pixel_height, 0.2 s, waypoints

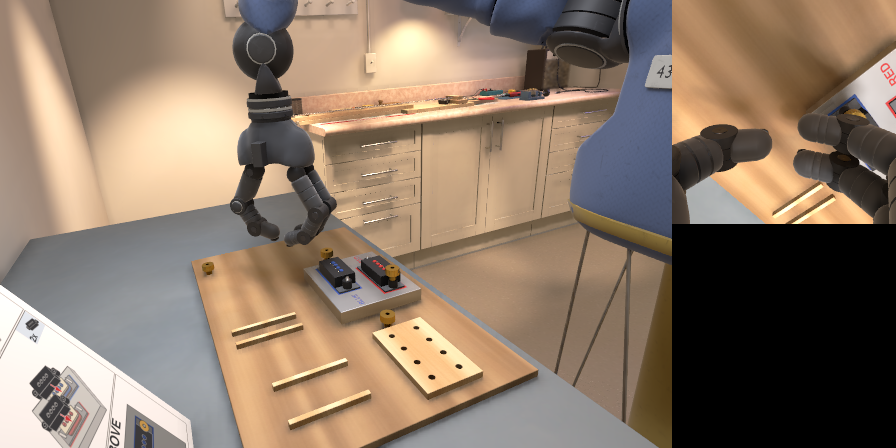R -92 242 583, 0 100 0, 94 0 -34, 17, tips 0 -21 158, 15 19 161, -15 18 160. Camera 319, -2 36 93, 100 6 0

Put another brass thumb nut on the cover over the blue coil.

R265237078500461501501t500500500i500500500
